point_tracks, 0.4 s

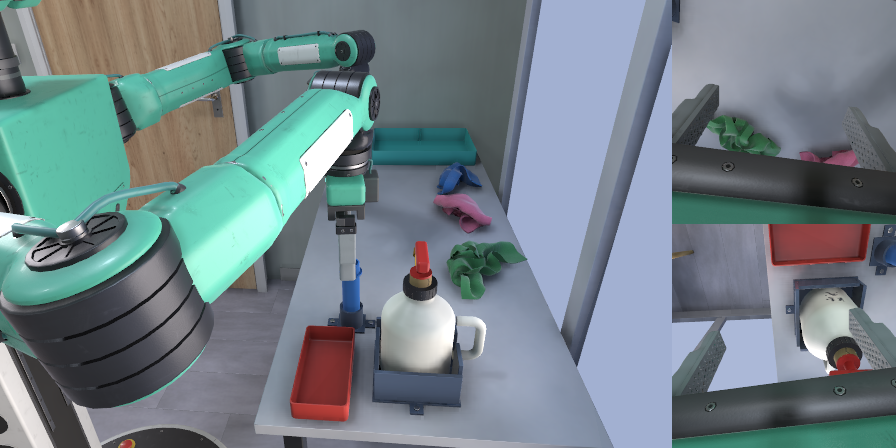R 14 34 671, 3 88 47, -2 -47 88, 110. L 44 -192 1103, 2 88 47, -3 -47 88, 110. Base. Camera 685, -3 -88 -48
0: (343.1, 168.2, 0.615)
1: (346.7, 272.4, 0.614)
2: (342.8, 225.3, 0.729)
10: (353.4, 89.6, 1.047)
11: (352.2, 133.1, 1.161)
12: (355.5, 150.7, 1.046)
base: (0.000, 0.000, 0.000)

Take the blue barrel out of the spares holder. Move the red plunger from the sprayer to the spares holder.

0: (339.0, 170.7, 0.604)
1: (343.0, 276.7, 0.604)
2: (339.7, 227.6, 0.718)
10: (351.0, 87.9, 1.033)
11: (350.2, 131.7, 1.148)
12: (353.4, 149.8, 1.034)
base: (0.002, 0.004, 0.003)
